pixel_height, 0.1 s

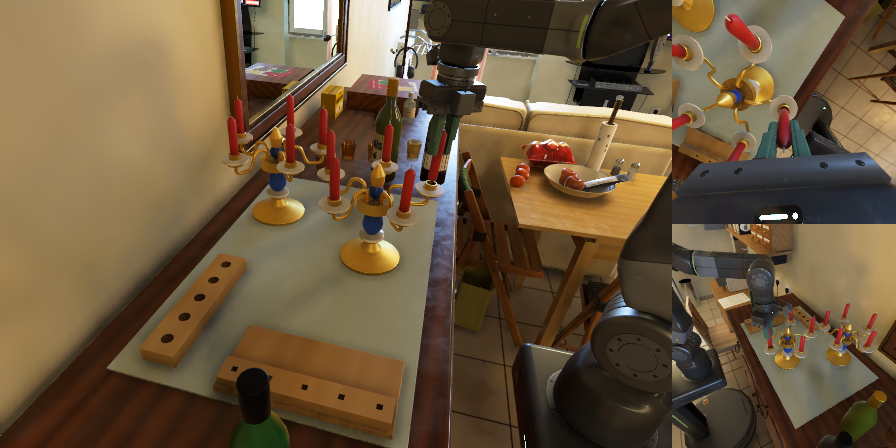R 209 301 744, -4 100 0, 93 4 36, 17. Base. Camera 563, 2 54 84, 100 -4 0

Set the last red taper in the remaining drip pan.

R438149258500500500496
